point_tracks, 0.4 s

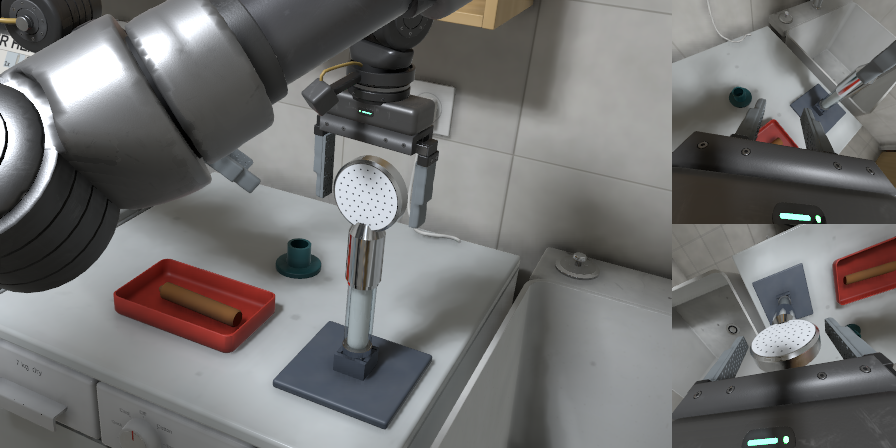R 37 -27 861, -6 89 45, -84 -29 46, 108. L -113 -65 971, 70 53 48, 24 46 -86, 50. Base. Camera 608, 6 -89 -46
0: (377.7, 92.9, 0.806)
1: (420.5, 215.3, 0.831)
2: (320.1, 183.0, 0.890)
10: (165.2, 112.6, 0.914)
11: (247.7, 181.8, 0.941)
12: (239.6, 159.4, 1.001)
base: (0.000, 0.000, 0.000)

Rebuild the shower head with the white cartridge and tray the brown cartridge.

0: (376.6, 60.0, 0.753)
1: (424.4, 190.1, 0.782)
2: (313.1, 160.3, 0.834)
10: (165.1, 112.5, 0.914)
11: (247.6, 181.8, 0.941)
12: (239.5, 159.3, 1.001)
base: (0.000, 0.000, 0.001)
